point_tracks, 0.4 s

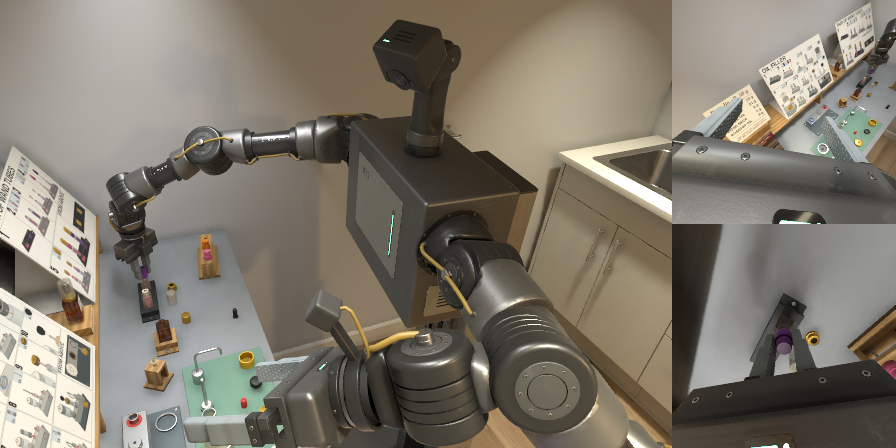R -554 137 1389, -3 83 55, 44 -49 76, 23. L -100 176 492, -89 20 41, 38 -15 91, 110. Base. Camera 978, 3 -84 -55
0: (133.2, 236.5, 1.323)
1: (136.0, 275.0, 1.373)
2: (147.2, 266.6, 1.405)
10: (341.9, 389.4, 0.442)
11: (268.6, 369.0, 0.551)
12: (194.4, 431.5, 0.432)
base: (0.000, 0.000, 0.000)

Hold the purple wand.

0: (133.1, 236.5, 1.323)
1: (138.2, 272.2, 1.384)
2: (145.0, 269.4, 1.395)
10: (341.9, 389.5, 0.442)
11: (268.6, 369.1, 0.551)
12: (194.4, 431.5, 0.432)
